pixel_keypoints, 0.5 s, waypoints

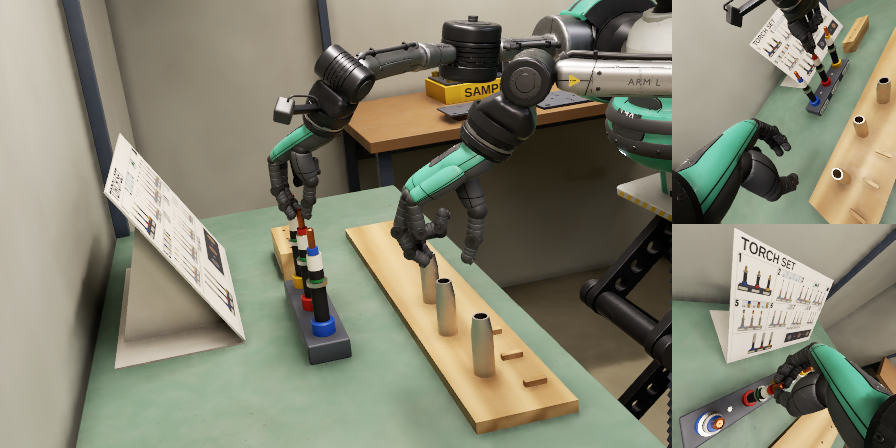R -53 -21 1163, 12 94 32, -75 -13 65, 6, tips 14 36 124, 24 56 125, 6 57 125, -10 41 62, -22 40 55. L 125 32 911, 13 94 32, 94 -1 -34, 34, tips 15 -22 124, 24 -71 125, 6 -71 125, -10 -40 66, -21 -39 59. Base. Camera 519, -12 -94 -32

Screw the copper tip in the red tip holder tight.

R450358501474476508452480495t501497501i499504500m500503500r500500504l500500503 L599389500633541500583541501t500500500i500500500m500500500r500499499l500500499 B500500500
